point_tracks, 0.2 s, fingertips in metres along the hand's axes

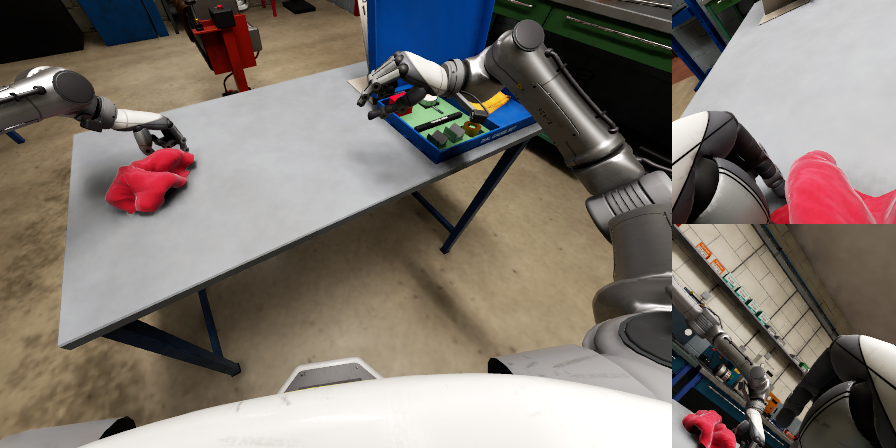R 66 -232 502, -80 37 48, -60 -34 -73, 11, tips 15 31 134, 16 70 135, 7 47 80, -11 43 71. L -420 -171 658, 10 64 76, -59 65 -47, 19, tips 15 -27 134, 16 -77 136, 7 -47 80, -11 -43 71. Base. Head -8 54. Camera 1270, 0 -59 -81
0: (426.9, 65.7, 0.444)
1: (372.2, 111.4, 0.513)
2: (364.3, 100.8, 0.490)
3 thumb: (0.015, 0.031, 0.134)
4 index: (0.016, 0.070, 0.135)
5 middle: (0.007, 0.047, 0.080)
6 ring: (-0.011, 0.043, 0.071)
10: (142.6, 112.4, 0.567)
11: (167.0, 161.3, 0.649)
12: (180.3, 153.4, 0.668)
13 thumb: (0.015, -0.027, 0.134)
14 index: (0.016, -0.077, 0.136)
15 middle: (0.007, -0.047, 0.080)
16 ring: (-0.011, -0.043, 0.071)
base: (0.000, 0.000, 0.000)
head: (-0.136, 0.941)

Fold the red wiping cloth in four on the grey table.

0: (426.7, 65.9, 0.445)
1: (372.0, 111.5, 0.513)
2: (364.2, 100.9, 0.491)
4 index: (0.017, 0.070, 0.135)
10: (143.6, 114.0, 0.570)
11: (168.1, 162.2, 0.653)
12: (180.6, 154.9, 0.670)
13 thumb: (0.015, -0.028, 0.135)
14 index: (0.016, -0.074, 0.135)
head: (-0.138, 0.939)
